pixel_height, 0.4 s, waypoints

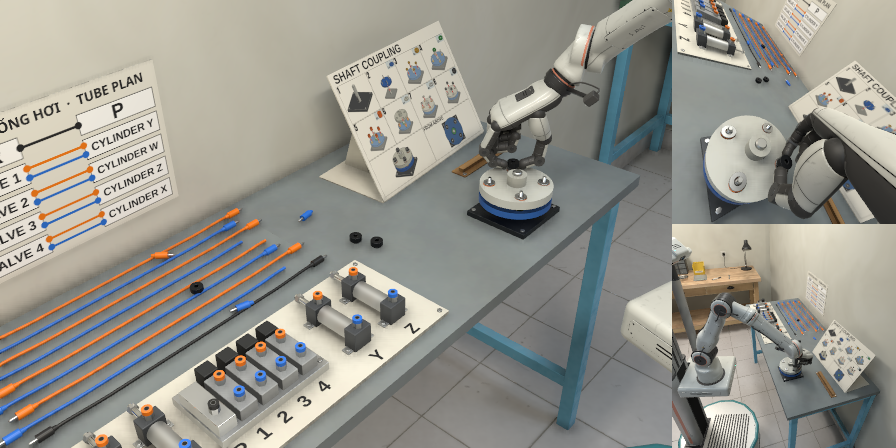R 342 803 1380, 0 100 0, -100 0 7, 10, tips 26 43 155, 26 85 156, 9 63 99, -14 59 88, -31 59 79. Base. Camera 880, -2 56 83, 100 4 0

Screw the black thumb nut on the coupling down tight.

R510167077500500500505t489498500i509503500m500500500r500500499l501500499 B500500500
